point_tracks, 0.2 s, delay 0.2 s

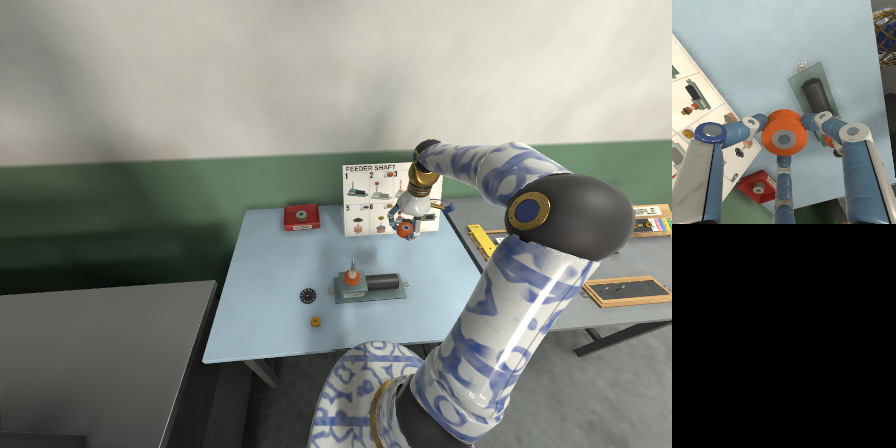R 218 16 708, 0 70 72, -79 44 -42, 42, tips 0 -29 146, 25 15 145, -25 15 146. Base. Camera 745, 0 -70 -71
0: (414.3, 198.4, 0.622)
1: (411.1, 223.7, 0.722)
2: (397.9, 232.6, 0.695)
3: (0.000, -0.029, 0.146)
4: (0.025, 0.015, 0.145)
5: (-0.025, 0.015, 0.146)
base: (0.000, 0.000, 0.000)

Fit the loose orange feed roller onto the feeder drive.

0: (384.6, 209.1, 0.592)
1: (382.7, 234.7, 0.689)
2: (372.8, 243.1, 0.666)
3: (0.000, -0.014, 0.140)
4: (0.007, 0.004, 0.137)
5: (-0.005, 0.003, 0.137)
